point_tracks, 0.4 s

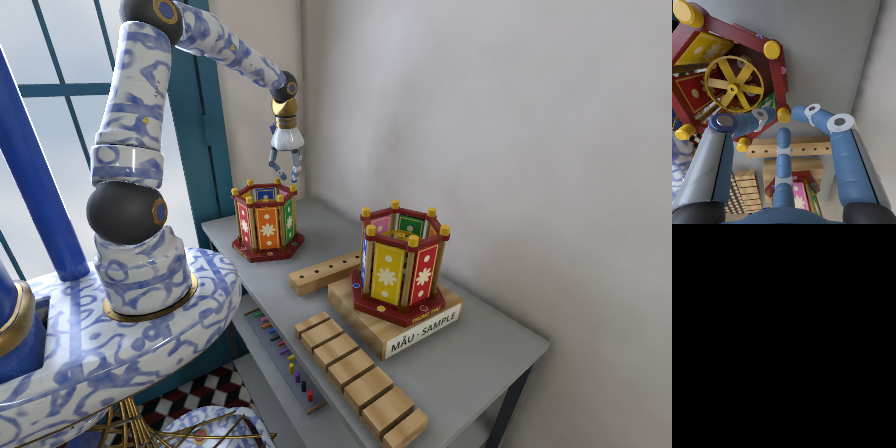R -137 -146 972, 0 83 55, 100 -4 6, 22, tips 0 -19 146, 17 9 146, -17 9 146. Base. Camera 542, 2 -89 -46
0: (286.3, 135.3, 0.906)
1: (282.4, 174.8, 0.971)
2: (296.6, 174.4, 0.973)
3: (0.000, -0.019, 0.146)
4: (0.017, 0.009, 0.146)
5: (-0.017, 0.009, 0.146)
base: (0.000, 0.000, 0.000)

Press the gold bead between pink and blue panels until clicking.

0: (274.9, 131.3, 0.962)
1: (272.7, 170.0, 1.017)
2: (282.4, 170.0, 1.019)
3: (0.000, -0.014, 0.146)
4: (0.012, 0.007, 0.146)
5: (-0.012, 0.007, 0.146)
